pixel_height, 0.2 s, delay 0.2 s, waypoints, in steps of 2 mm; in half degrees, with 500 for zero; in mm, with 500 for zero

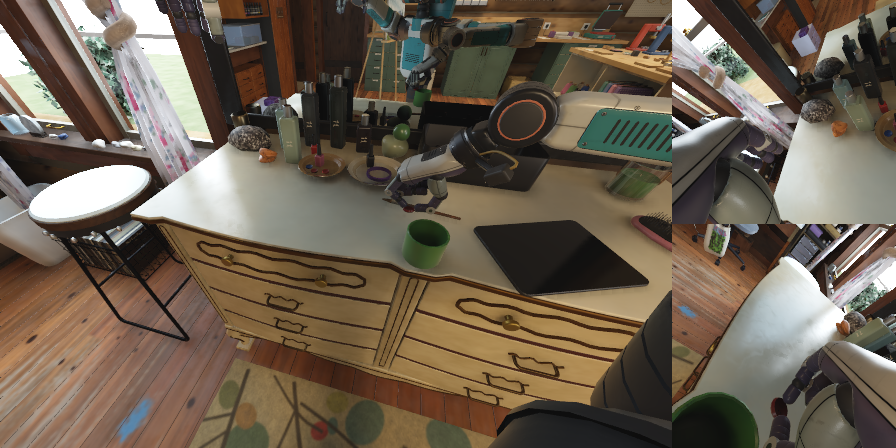R 146 301 369, 2 100 4, -91 0 42, 0, tips 17 33 104, 19 62 105, 7 33 73, -8 29 67, -17 31 59. L -172 24 416, 0 100 0, 51 0 -86, 93, tips 15 10 122, 21 -103 119, 4 -105 123, -13 -106 119, -28 -102 98. Camera 1263, 0 68 73, 100 0 0

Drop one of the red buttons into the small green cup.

R427228478495479501501t500502498i501496498m500500501r500500498l501500501 L207026619500500500500
